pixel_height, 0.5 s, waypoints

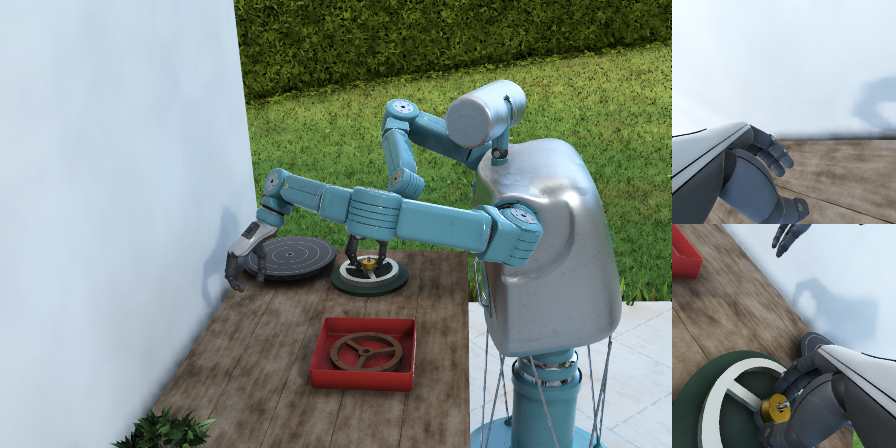R 36 751 1539, 1 100 0, -100 1 -6, 39, tips 15 20 124, 24 74 126, 6 73 126. L -233 672 1317, 0 100 0, 79 0 61, 38, tips 15 -21 125, 24 -73 125, 6 -73 125. Base. Camera 800, -2 38 92, 100 6 0

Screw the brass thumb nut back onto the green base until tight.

R367261049499449500486t500503500i500489500m500491500 L248280128500500500501t500500500i500501500m500501500
